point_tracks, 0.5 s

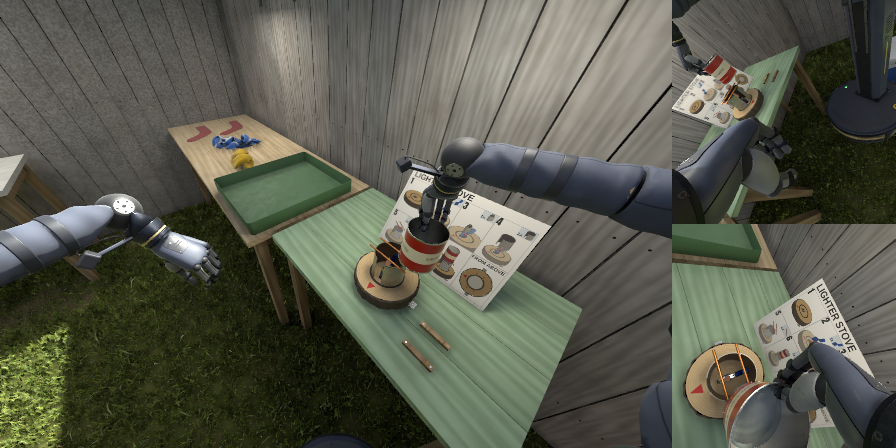R 234 4 598, -6 89 46, 26 -43 87, 0, tips 15 39 124, 22 51 125, 4 51 125, -13 47 122, -28 49 110. L -337 144 556, -3 75 66, -99 -11 8, 23, tips 15 -28 124, 21 -66 125, 4 -66 125, -12 -67 122, -27 -69 110. Base. Camera 651, 0 -76 -66
0: (434.7, 180.6, 0.543)
1: (423.0, 226.0, 0.589)
2: (422.4, 222.8, 0.606)
3: (0.015, 0.039, 0.124)
4: (0.022, 0.051, 0.125)
5: (0.004, 0.051, 0.125)
6: (-0.013, 0.047, 0.122)
7: (-0.028, 0.049, 0.110)
10: (178.2, 248.2, 0.477)
11: (190.9, 279.8, 0.558)
12: (207.4, 282.1, 0.554)
13: (0.015, -0.028, 0.124)
14: (0.021, -0.066, 0.125)
15: (0.004, -0.066, 0.125)
16: (-0.012, -0.067, 0.122)
17: (-0.027, -0.069, 0.110)
base: (0.000, 0.000, 0.000)

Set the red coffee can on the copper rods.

0: (410.8, 173.2, 0.579)
1: (401.5, 216.5, 0.626)
2: (401.5, 213.7, 0.643)
3: (0.020, 0.070, 0.108)
4: (0.019, 0.030, 0.116)
5: (0.005, 0.042, 0.120)
10: (177.9, 248.3, 0.477)
11: (190.8, 279.9, 0.558)
12: (207.2, 282.2, 0.554)
16: (-0.012, -0.067, 0.121)
17: (-0.027, -0.069, 0.109)
